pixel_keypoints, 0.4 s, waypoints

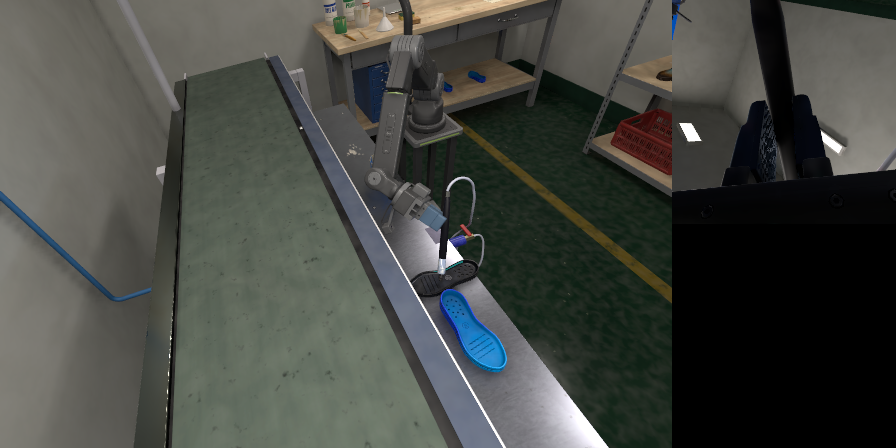R 245 -7 820, 76 59 -26, 45 -19 87, 16. Camera 802, -14 -70 -70

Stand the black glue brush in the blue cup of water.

R547407543585447570586444551
